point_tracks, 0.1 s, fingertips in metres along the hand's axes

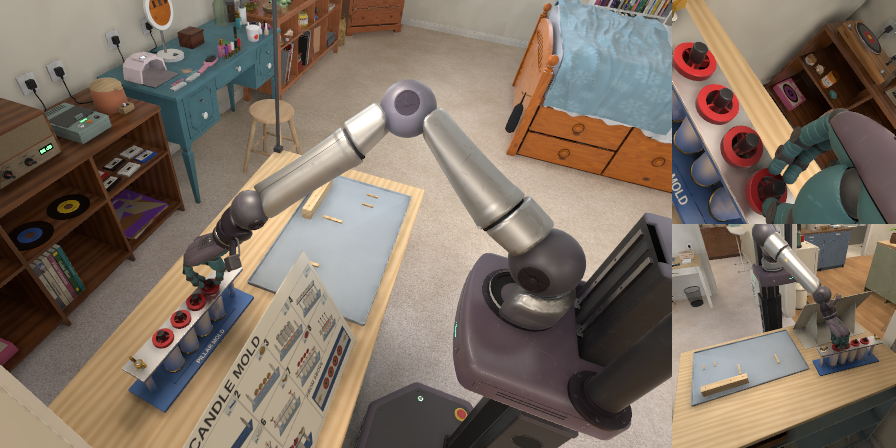R -290 128 897, -5 69 72, -100 1 -9, 19, tips 15 30 125, 24 64 125, 6 64 125, -9 40 66, -21 39 59. Base. Camera 891, 8 -71 -70
0: (197.4, 244.9, 0.811)
1: (216.6, 279.2, 0.899)
2: (198.9, 279.6, 0.895)
3 thumb: (0.015, 0.030, 0.125)
4 index: (0.024, 0.064, 0.125)
5 middle: (0.006, 0.064, 0.125)
6 ring: (-0.009, 0.040, 0.066)
7 little: (-0.021, 0.039, 0.059)
base: (0.000, 0.000, 0.000)

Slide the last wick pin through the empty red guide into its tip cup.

0: (195.9, 238.0, 0.796)
1: (221.1, 273.4, 0.885)
2: (191.9, 274.0, 0.879)
3 thumb: (0.015, 0.013, 0.124)
4 index: (0.024, 0.081, 0.125)
5 middle: (0.006, 0.081, 0.125)
